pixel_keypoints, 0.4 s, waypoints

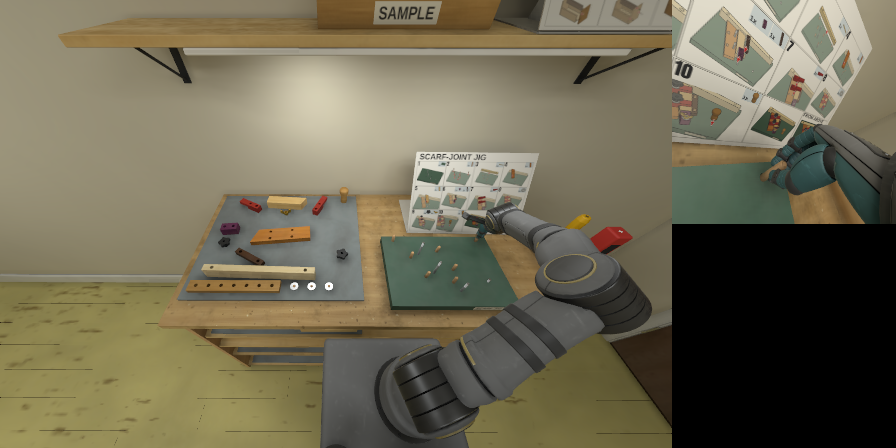R 506 39 787, 0 65 76, 71 -54 46, 0, tips 14 33 104, 20 48 105, 5 43 105. Base. Head 0 49. Camera 1543, 0 -66 -75

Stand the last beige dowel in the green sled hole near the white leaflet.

R661479498641518495644511501t500499500i500502500m500501500 B500500500
